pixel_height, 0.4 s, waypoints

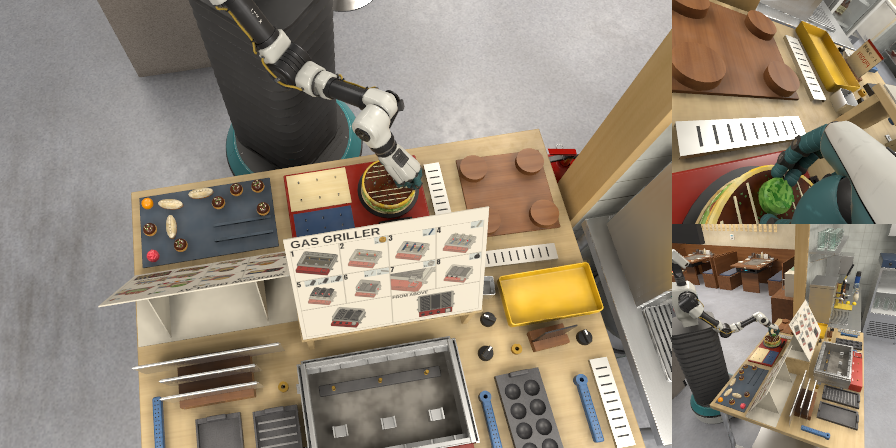R 150 1456 712, 1 100 0, 81 0 -58, 33, tips 15 22 124, 24 69 126, 7 70 125, -10 43 56, -22 42 51. Base. Camera 1538, -2 93 37, 100 2 0

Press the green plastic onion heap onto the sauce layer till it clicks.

R403177085500500500506t500497500i500504499m500503500r500497507l501497508 B500500500
